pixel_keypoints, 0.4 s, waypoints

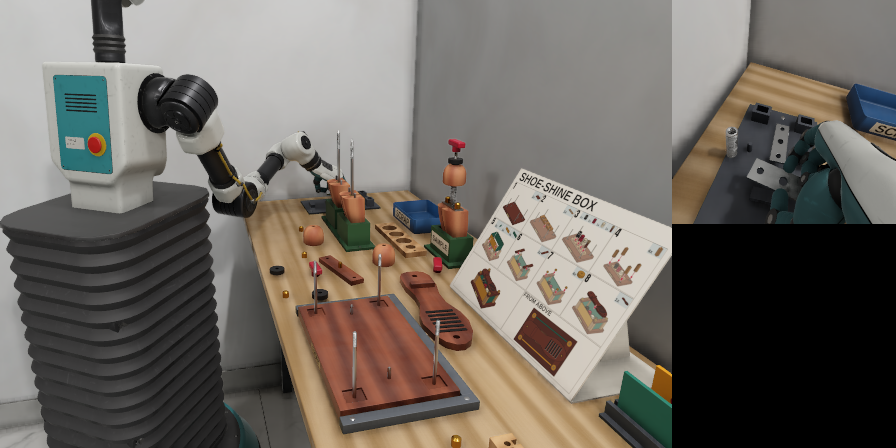R -19 -101 1778, -3 75 66, 100 -4 8, 9, tips 18 29 107, 18 63 108, 6 43 65, -10 41 58, -21 40 53. Base. Camera 536, -1 -94 -33

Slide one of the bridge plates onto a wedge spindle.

R494407499491452500497451499t499504498i501494498m500501498r499501499l500500499 B500500500
